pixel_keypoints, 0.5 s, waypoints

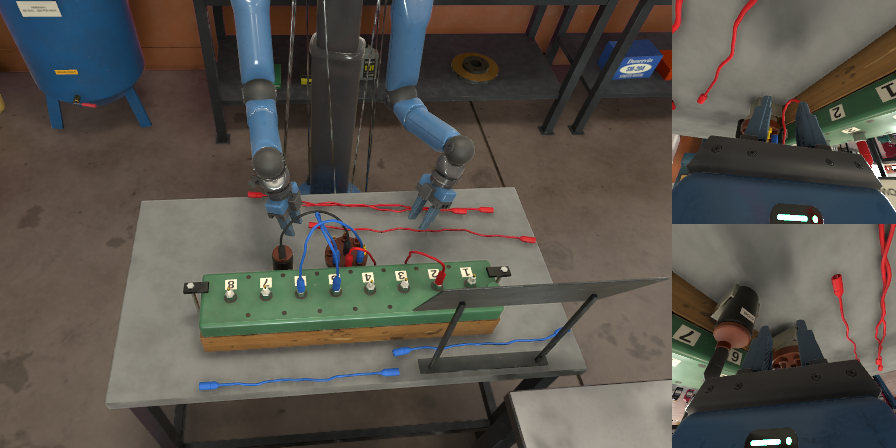R -115 4 1376, 20 67 71, 38 -72 57, 36. L 226 -10 1401, -38 79 48, 56 61 -57, 36. Base. Camera 2038, 5 -61 -79

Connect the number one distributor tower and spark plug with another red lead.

R473450531466503536470480536 L633452511632507532623487535 B500500500
